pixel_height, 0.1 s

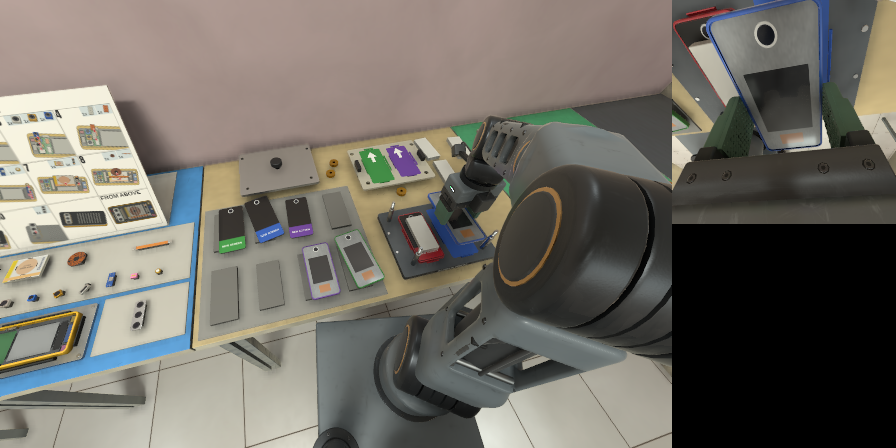R 273 459 361, -1 100 -2, 97 2 24, 68. Base. Head -4 54. Camera 548, 0 81 58, 100 0 0

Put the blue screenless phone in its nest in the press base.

R456219053500500499494 B500500500
